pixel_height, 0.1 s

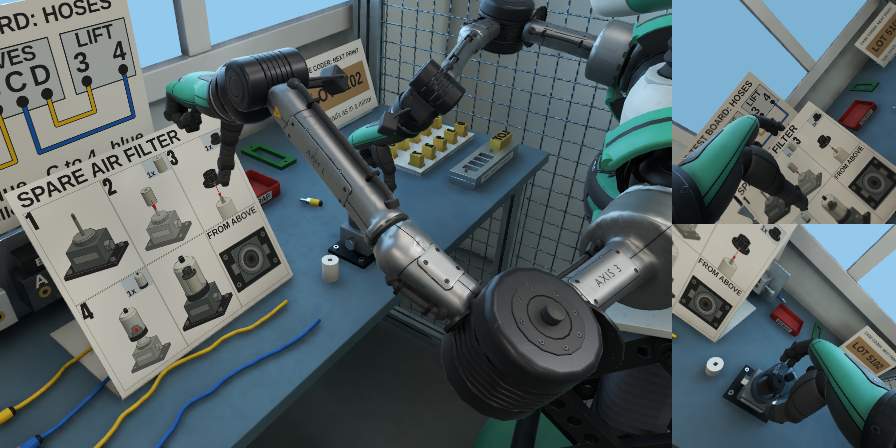R 43 504 844, -2 100 -1, -81 -1 59, 68, tips 15 4 125, 24 88 125, 7 87 125, -10 40 66, -21 39 59. L -173 336 681, -34 90 26, 47 40 -79, 96, tips 15 12 123, 24 -105 124, 6 -106 125, -10 -40 67, -22 -39 60. Base. Camera 627, -1 56 83, 100 1 0

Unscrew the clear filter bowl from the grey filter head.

R365187123501516500479t500510500i500488500m500488500r500500500l500500500 L205142290t500500500m500500500r500500500l501500500 B500500500
